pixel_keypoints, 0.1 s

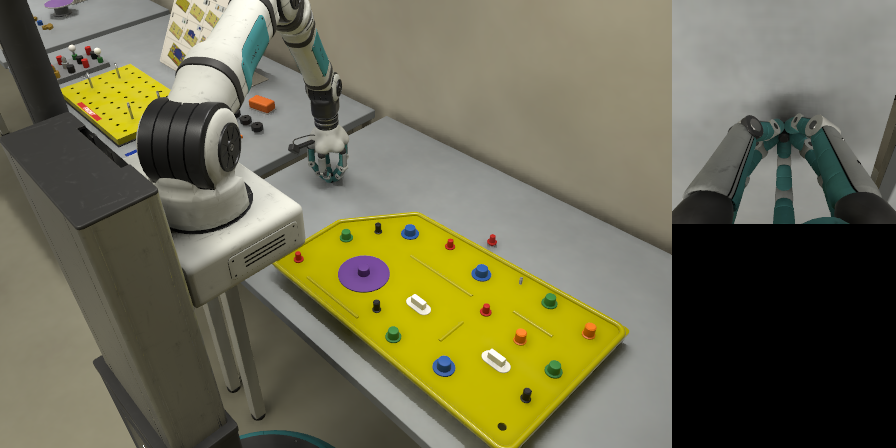R -14 -130 1579, 6 77 64, 36 -61 71, 11, tips 0 -13 147, 14 -4 147, 8 11 147, -8 11 147, -13 -4 147. Base. Camera 885, -6 -77 -64

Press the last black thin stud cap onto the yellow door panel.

R491366500493428503495422498t500505496i493502495m494492494r505492494l508503495 B500500500
